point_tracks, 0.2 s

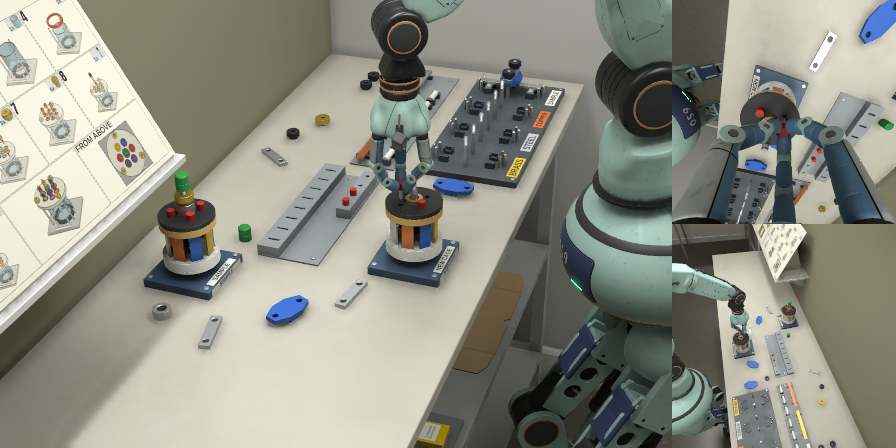R 101 -68 1656, 4 85 52, -83 -26 49, 7, tips 0 -12 146, 10 5 146, -10 6 146. Base. Camera 977, -4 -85 -52
0: (398.9, 110.1, 1.594)
1: (407.1, 181.9, 1.650)
2: (392.0, 177.6, 1.663)
3: (0.000, -0.012, 0.146)
4: (0.010, 0.005, 0.146)
5: (-0.010, 0.006, 0.146)
base: (0.000, 0.000, 0.000)

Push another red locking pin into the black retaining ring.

0: (398.1, 112.7, 1.595)
1: (404.3, 183.7, 1.653)
2: (393.3, 180.6, 1.663)
3: (0.000, -0.004, 0.142)
4: (-0.002, -0.001, 0.140)
5: (0.000, 0.000, 0.140)
